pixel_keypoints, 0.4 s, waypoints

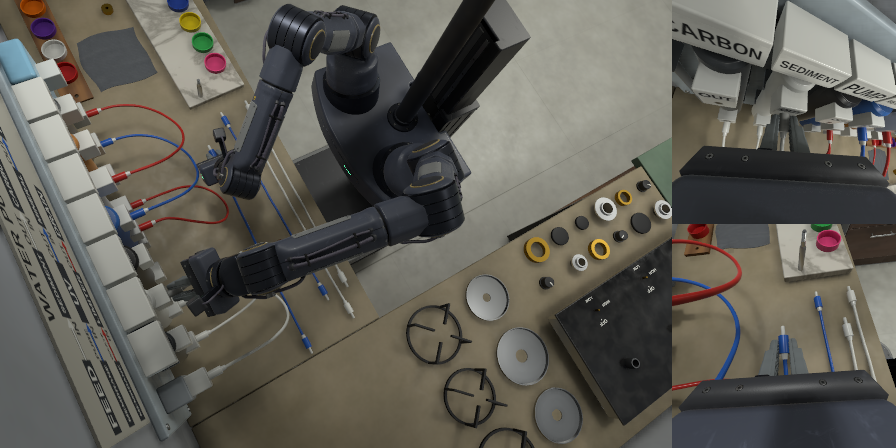R -301 -167 1205, -45 -35 82, 86 -42 29, 13. L -299 126 918, -80 24 55, -39 -90 -18, 13. Base. Camera 2087, 18 -27 -94

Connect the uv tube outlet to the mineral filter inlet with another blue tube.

R391417500375401502383396499 L385580503338581502349612504 B500500500
